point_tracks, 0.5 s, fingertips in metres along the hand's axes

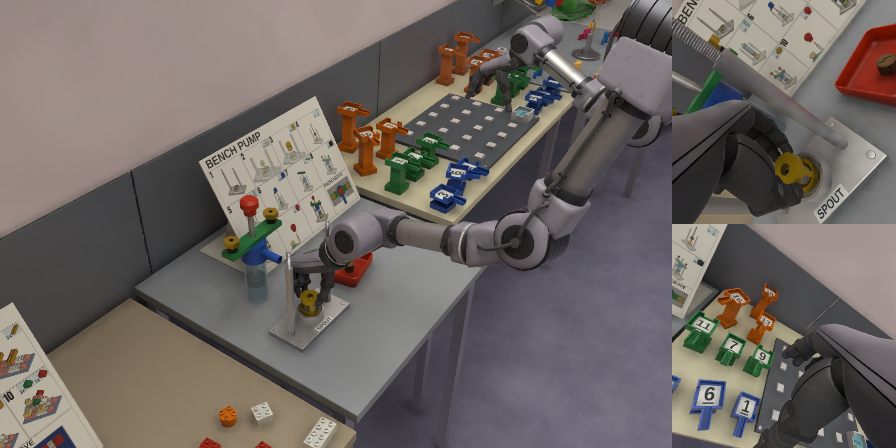R 391 -315 1649, -1 82 58, -68 -43 60, 96, tips 15 -12 123, 26 105 124, 5 106 125, -16 106 122, -40 102 103. L -53 147 1341, -14 88 46, 70 41 -58, 32, tips 15 -23 124, 23 -70 125, 5 -69 125, -12 -43 55, -28 -40 51. Base. Camera 966, 1 -82 -58
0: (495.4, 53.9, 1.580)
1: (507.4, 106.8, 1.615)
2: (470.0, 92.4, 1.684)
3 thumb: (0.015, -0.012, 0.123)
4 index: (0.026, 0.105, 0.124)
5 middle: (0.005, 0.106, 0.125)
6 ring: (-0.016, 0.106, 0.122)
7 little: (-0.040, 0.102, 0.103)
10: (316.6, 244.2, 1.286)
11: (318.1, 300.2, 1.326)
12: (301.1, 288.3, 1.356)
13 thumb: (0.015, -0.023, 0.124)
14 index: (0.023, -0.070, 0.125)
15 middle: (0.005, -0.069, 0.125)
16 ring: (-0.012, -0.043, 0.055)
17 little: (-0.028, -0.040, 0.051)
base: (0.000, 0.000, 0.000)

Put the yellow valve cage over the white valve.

0: (495.4, 53.9, 1.580)
1: (507.4, 106.7, 1.615)
2: (470.0, 92.4, 1.684)
10: (316.6, 245.3, 1.288)
11: (318.7, 301.7, 1.327)
12: (300.6, 289.0, 1.359)
13 thumb: (0.016, -0.021, 0.124)
14 index: (0.023, -0.072, 0.125)
15 middle: (0.005, -0.072, 0.125)
16 ring: (-0.012, -0.044, 0.055)
17 little: (-0.027, -0.040, 0.051)
